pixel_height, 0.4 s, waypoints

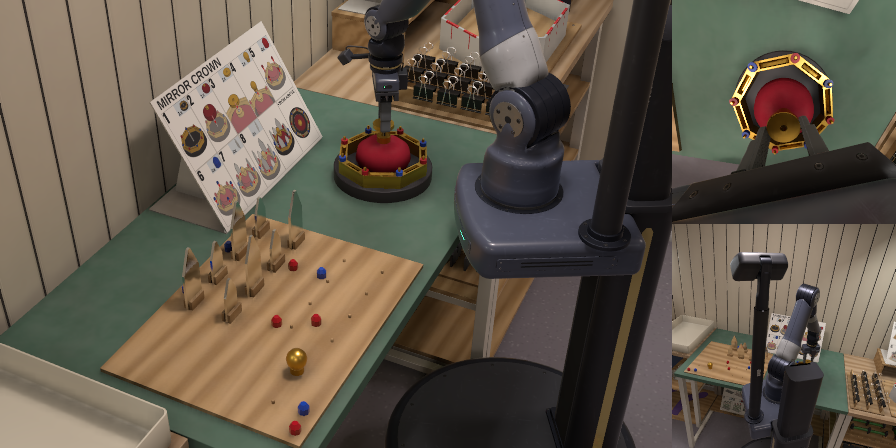R 97 978 1729, 1 100 0, -4 0 100, 44. Base. Camera 1119, 0 59 81, 100 1 0

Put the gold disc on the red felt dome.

R383125125500500501490 B501500500
